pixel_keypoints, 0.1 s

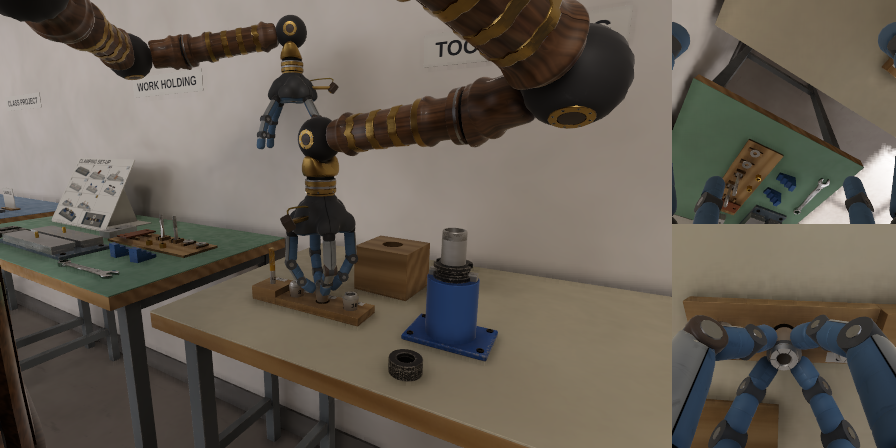R -27 118 792, 1 98 21, -27 -20 94, 25, tips 0 -22 178, 22 -1 178, 0 22 178, -22 0 178. L -115 -225 1090, 1 98 21, 72 14 -68, 195, tips 0 110 179, 110 0 179, 0 -110 179, -110 0 179. Camera 336, -1 -98 -21

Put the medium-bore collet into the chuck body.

R487470485490563494487557477t500514492i479502488m500479487r522498487 L456310500484377500434377500
